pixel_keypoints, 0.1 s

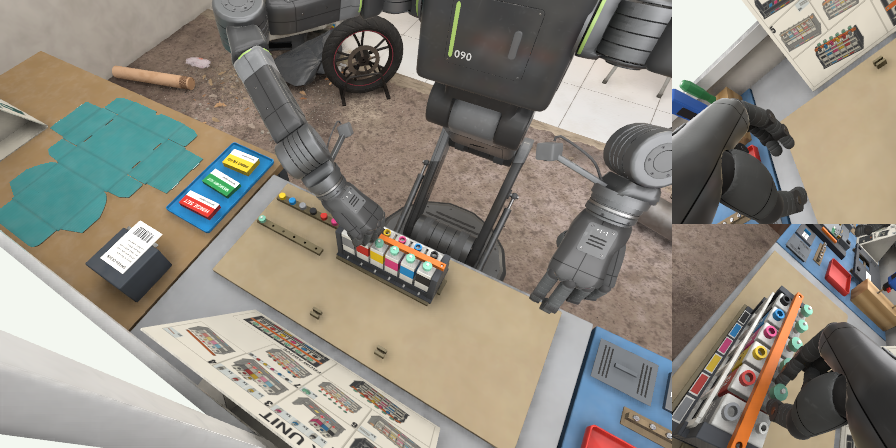R 57 22 766, 8 56 82, 84 41 -36, 6, tips 14 31 124, 16 60 126, 7 45 63, -10 43 56, -22 42 51. L 326 92 594, 8 55 83, 54 -72 43, 40, tips 15 -19 124, 24 -74 125, 6 -74 125, -10 -41 66, -22 -39 59. Base. Camera 772, -8 -56 -83

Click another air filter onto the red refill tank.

R525452486520505489534515486t500498500i500502500m500500500r500500500l500500500 L744528500714567498703609501t500500500i500500500m500500500r500500499l500500500 B500500500
